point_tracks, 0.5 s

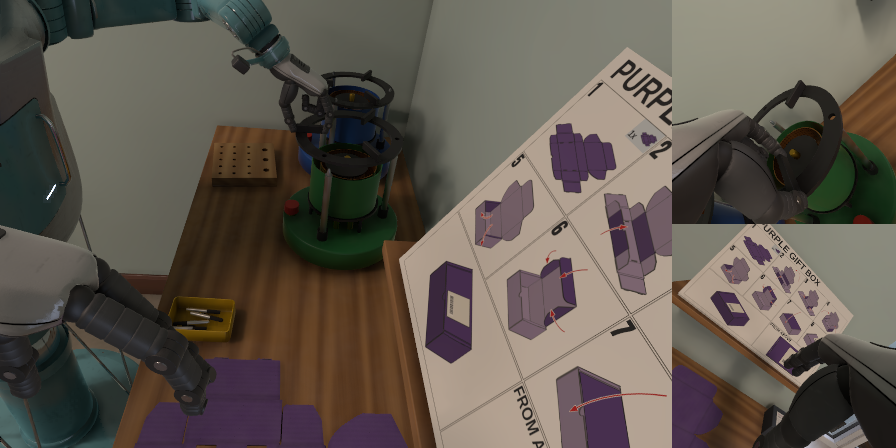R -138 94 285, 20 78 60, 97 -8 -21, 96, tips 15 -12 123, 21 106 124, 4 106 125. L -56 -186 916, -4 78 63, -100 -2 -4, 26, tips 14 -22 123, 15 -82 125, 6 -45 63. Base. Camera 710, 10 -77 -63
0: (-25.0, 223.2, 0.214)
1: (23.6, 380.5, 0.297)
2: (192.7, 377.8, 0.273)
3: (0.015, -0.012, 0.123)
4: (0.021, 0.106, 0.124)
5: (0.004, 0.106, 0.125)
10: (306.1, 64.7, 0.841)
11: (294.0, 125.8, 0.915)
12: (317.9, 126.5, 0.917)
13: (0.014, -0.022, 0.123)
14: (0.015, -0.082, 0.125)
15: (0.006, -0.045, 0.063)
base: (0.000, 0.000, 0.000)

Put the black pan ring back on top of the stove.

0: (-26.3, 223.1, 0.213)
1: (22.9, 380.6, 0.297)
2: (192.0, 377.8, 0.272)
10: (306.3, 72.3, 0.850)
11: (299.6, 132.5, 0.925)
12: (315.5, 132.2, 0.927)
13: (0.019, -0.067, 0.102)
14: (0.024, -0.025, 0.099)
